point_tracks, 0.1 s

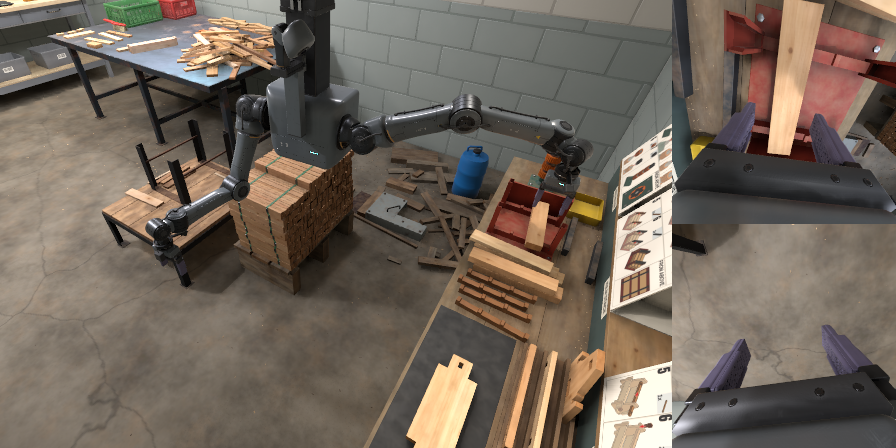R -666 176 1505, -2 75 66, 89 31 -33, 94. L 723 -60 1246, -2 75 67, -86 -35 37, 72. Base. Camera 1746, 2 -75 -66
0: (164.2, 245.1, 1.426)
1: (162.4, 261.0, 1.524)
2: (183.2, 270.7, 1.487)
10: (563.0, 176.1, 1.166)
11: (533.4, 201.0, 1.263)
12: (562.6, 210.0, 1.229)
base: (0.000, 0.000, 0.000)

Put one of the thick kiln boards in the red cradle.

0: (164.1, 245.0, 1.425)
1: (162.4, 260.9, 1.524)
2: (183.1, 270.7, 1.486)
10: (556.2, 185.7, 1.194)
11: (527.5, 209.6, 1.290)
12: (556.1, 218.1, 1.258)
